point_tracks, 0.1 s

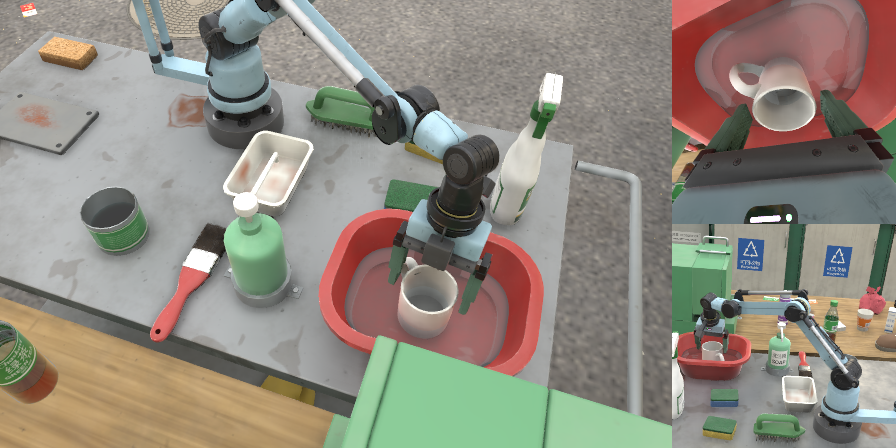R 132 88 741, -10 75 65, 89 36 -28, 94. Camera 741, -1 -61 -79
0: (450.0, 221.1, 0.663)
1: (391.8, 270.2, 0.757)
2: (468.5, 302.2, 0.725)

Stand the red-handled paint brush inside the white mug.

0: (447.5, 213.0, 0.649)
1: (389.1, 263.8, 0.744)
2: (467.2, 296.1, 0.711)
